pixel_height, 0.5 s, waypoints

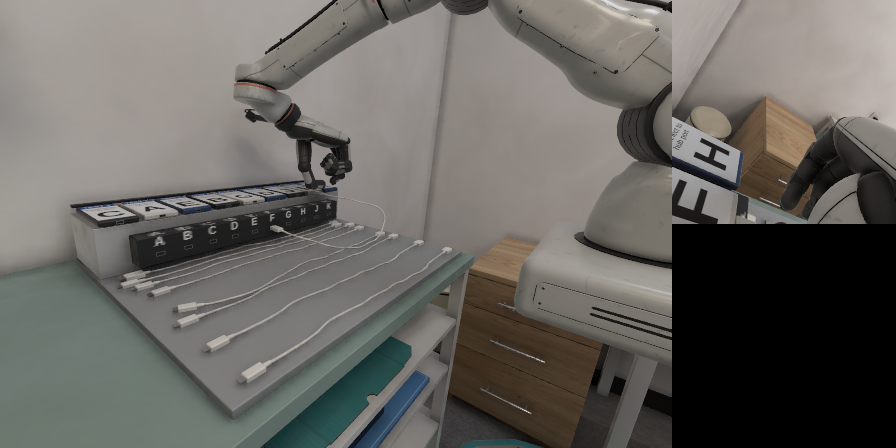R -11 133 821, 23 97 11, 79 -25 55, 4, tips 24 48 155, 25 85 157, 9 61 105, -14 57 93, -30 55 84. Base. Camera 254, 1 27 96, 100 -5 0

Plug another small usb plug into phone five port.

R354191127498460502499t500500500i500500500m500500500l500500500 B500500500
